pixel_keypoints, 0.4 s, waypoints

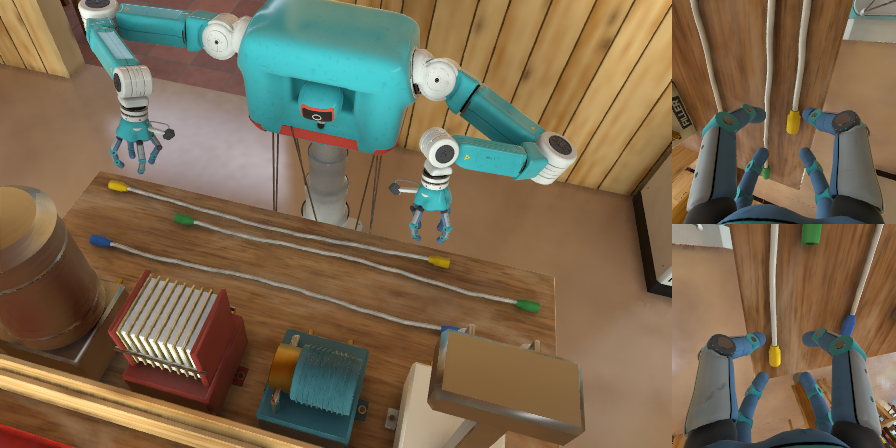R -503 -157 1235, -21 77 60, -82 19 -54, 57, tips 0 -35 123, 35 0 123, 0 35 123, -35 0 123. L 219 17 1151, 1 84 54, -58 -44 69, 57, tips 0 35 123, 35 0 123, 0 -35 123, -35 0 123. Base. Camera 1011, 5 -62 -78

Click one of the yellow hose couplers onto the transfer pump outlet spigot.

R297349515314407518278411515t500500500i500500500m500500500r500500500 L588446503574500507599523502t500500500i500500500m500500500r500500500 B500500500
